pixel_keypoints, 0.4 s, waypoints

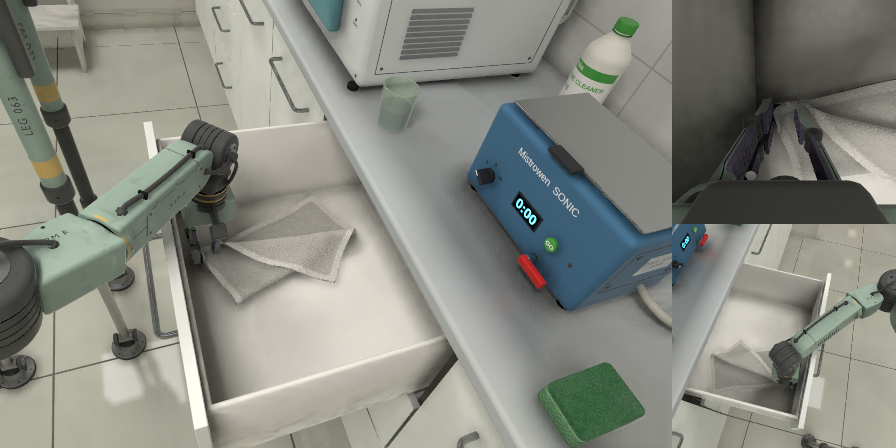R -251 44 879, -23 66 72, 88 -17 44, 27. Camera 1380, 14 -65 -75

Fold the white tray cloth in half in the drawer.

R370468497356535497380528497
